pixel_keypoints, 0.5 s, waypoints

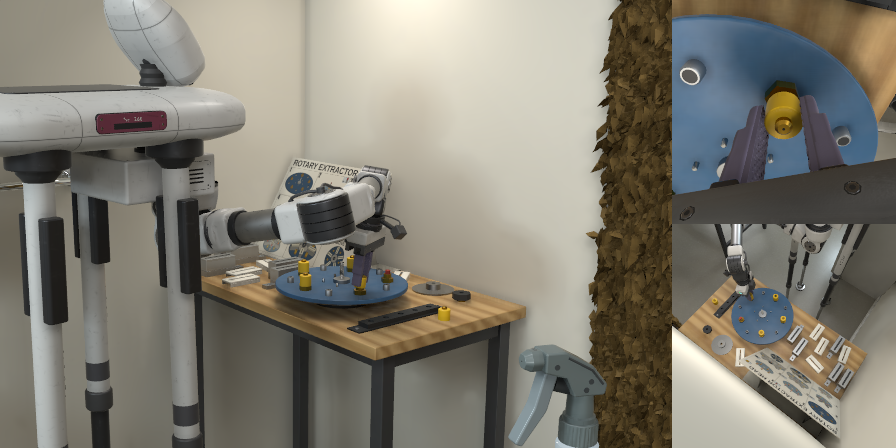R 54 122 2012, -13 96 26, -44 18 -88, 26. Base. Camera 595, 1 -98 -20

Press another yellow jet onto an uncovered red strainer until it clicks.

R525506503524582495521585507 B500500500
